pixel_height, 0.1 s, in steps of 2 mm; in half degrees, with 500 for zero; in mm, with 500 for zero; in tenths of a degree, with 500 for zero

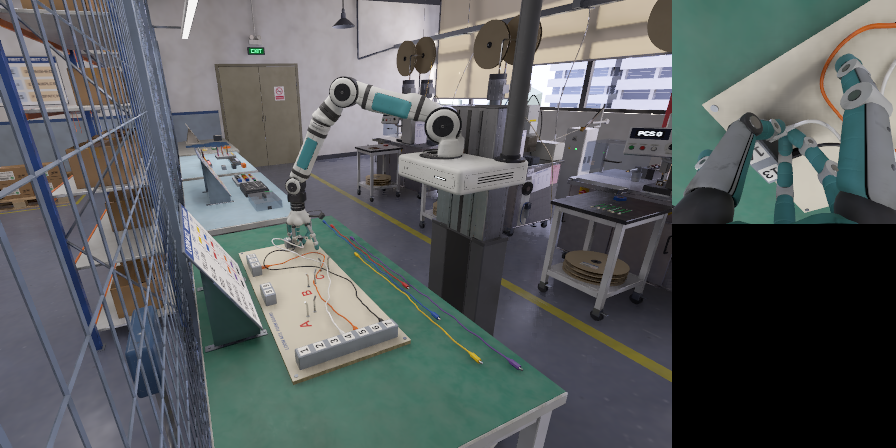R -172 601 1374, 1 100 -1, -86 1 -51, 6, tips 0 -11 145, 90 -29 145, 7 9 145, -5 10 145, -100 -33 140. Base. Camera 1443, -1 36 93, 100 4 0

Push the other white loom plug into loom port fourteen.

R300241421501500501501t500524482i500500500m487483485r511482485l500500500 B500500499
